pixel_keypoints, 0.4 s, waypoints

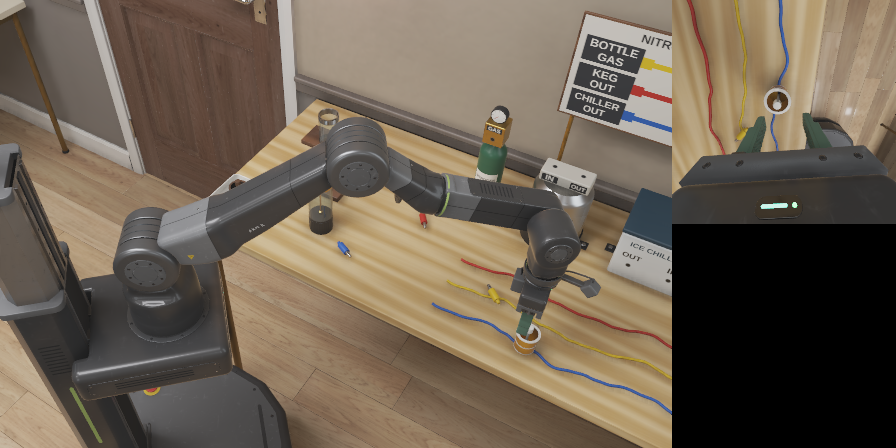R 372 182 1316, -1 70 72, -42 65 -63, 53. Base. Camera 1184, -1 -70 -72

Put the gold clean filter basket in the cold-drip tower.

R714579499704617499696658500
